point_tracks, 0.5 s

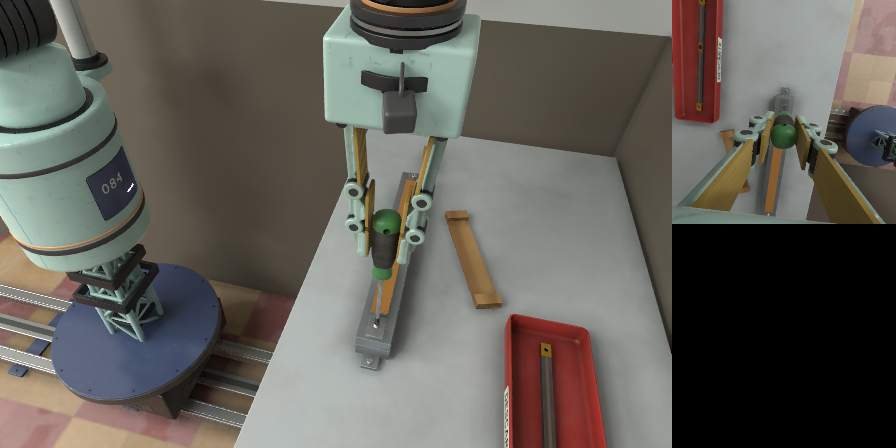R 57 14 537, 1 73 68, -97 -17 19, 32. Camera 600, -1 -73 -68
0: (392.6, 148.2, 0.455)
1: (406.8, 239.4, 0.532)
2: (362.4, 231.4, 0.542)

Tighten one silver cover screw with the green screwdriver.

0: (392.5, 151.6, 0.457)
1: (390.7, 242.2, 0.534)
2: (378.0, 233.3, 0.545)
